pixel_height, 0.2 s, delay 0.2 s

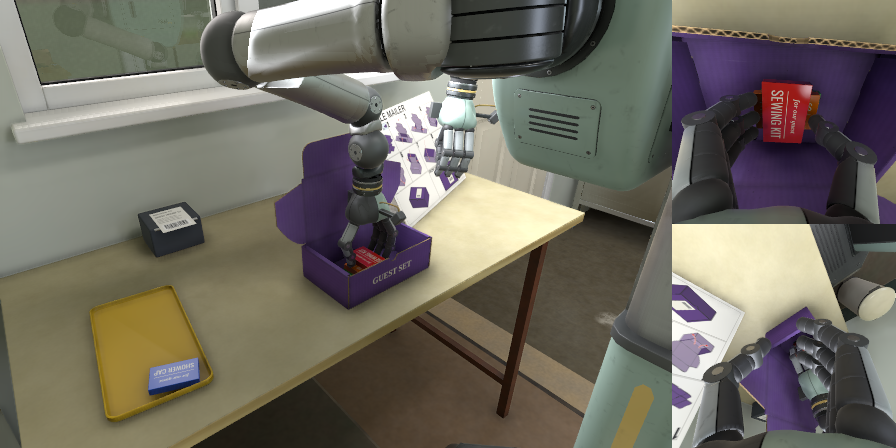R 231 340 915, -14 98 -11, 14 -9 -99, 30, tips 0 -25 145, 23 23 147, 0 23 146, -23 23 147. L 54 497 815, -1 100 -1, -79 -1 -62, 57, tips 0 39 145, 23 -38 146, 0 -36 146, -23 -39 147. Base. Camera 544, -1 46 89, 100 2 0

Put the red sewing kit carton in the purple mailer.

R444165204500500500501t500500500i500500500m500500500r500500500 L363239082500499500502t500501500i500500500m500499500r500501500 B500500500
